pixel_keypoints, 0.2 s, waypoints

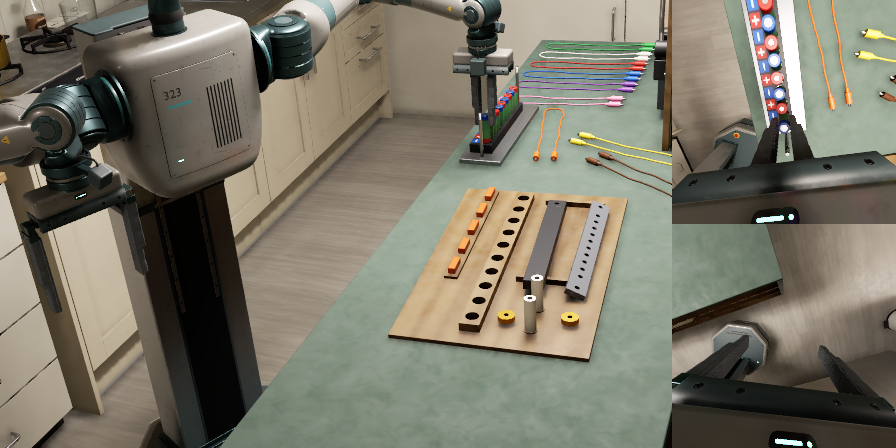R -348 87 1408, 11 88 47, -78 37 -50, 128. L 347 -244 2237, 11 88 47, 90 11 -42, 20. Base. Camera 960, -11 -88 -47

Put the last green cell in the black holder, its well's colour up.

R243479500 L645278503651350505643350501 B500500500
